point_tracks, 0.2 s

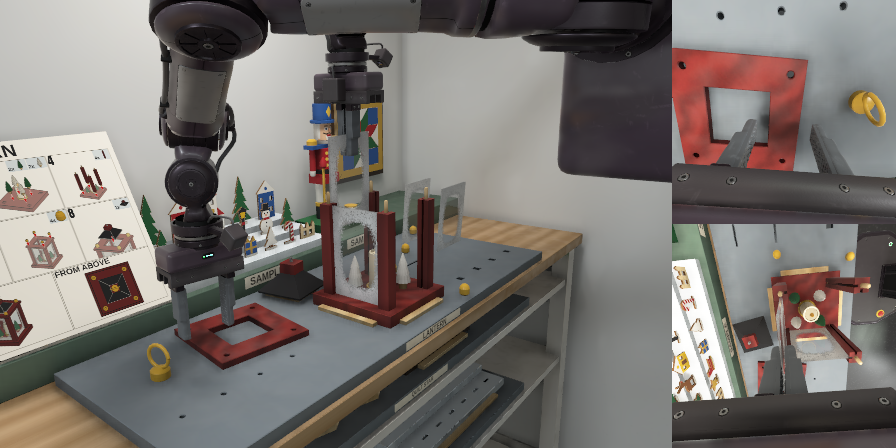R 22 -126 922, 3 97 26, 76 14 -64, 2. L -185 141 796, 3 97 26, -76 19 -62, 58. Base. Camera 391, -3 -97 -26
0: (346.5, 72.2, 0.891)
1: (343.2, 146.7, 0.929)
2: (353.5, 147.5, 0.915)
10: (197.8, 241.4, 0.765)
11: (180.2, 330.0, 0.772)
12: (229.3, 313.8, 0.820)
base: (0.000, 0.000, 0.000)

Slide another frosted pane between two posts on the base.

0: (347.8, 98.7, 0.903)
1: (344.9, 171.3, 0.940)
2: (354.2, 172.3, 0.927)
10: (198.3, 241.1, 0.766)
11: (180.7, 329.6, 0.772)
12: (229.7, 313.5, 0.821)
